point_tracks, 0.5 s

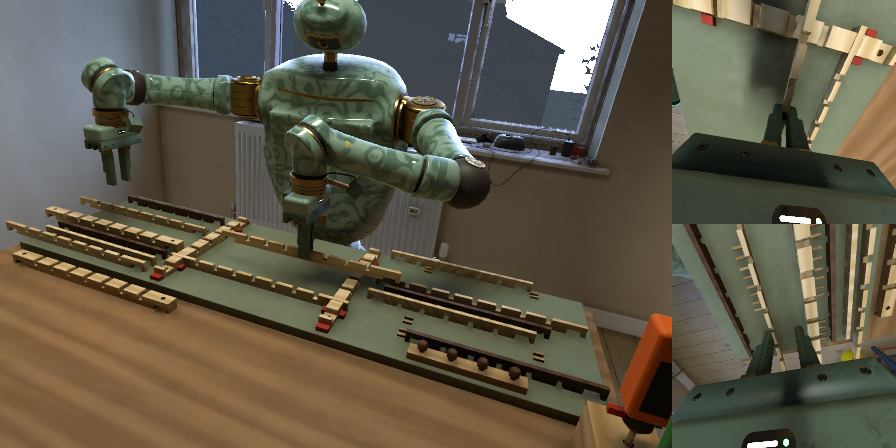R -491 -105 984, -8 92 39, -36 34 -87, 30. L -58 50 834, -7 92 39, -36 34 -87, 7. Base. Camera 1231, 8 -92 -39
0: (111.2, 123.1, 0.937)
1: (126.3, 173.8, 1.006)
2: (108.9, 179.3, 0.963)
10: (307.7, 189.9, 0.787)
11: (301.6, 252.0, 0.822)
12: (307.5, 246.4, 0.846)
base: (0.000, 0.000, 0.000)

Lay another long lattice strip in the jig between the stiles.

0: (111.2, 123.0, 0.937)
1: (126.3, 173.8, 1.006)
2: (108.9, 179.3, 0.963)
10: (276.8, 189.5, 0.827)
11: (272.7, 248.0, 0.866)
12: (277.6, 244.1, 0.883)
